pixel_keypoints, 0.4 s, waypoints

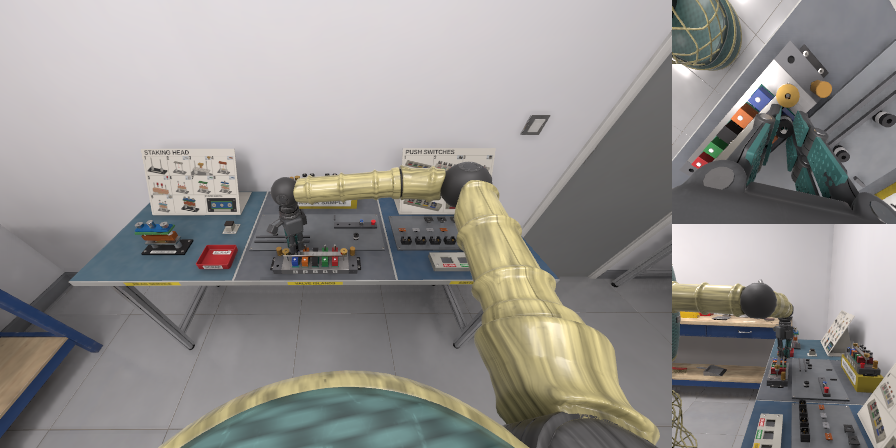R -147 76 817, 0 74 68, -46 -60 65, 18. Head -10 42. Camera 681, 0 -74 -67

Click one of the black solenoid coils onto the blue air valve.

R454493499461537494456523503
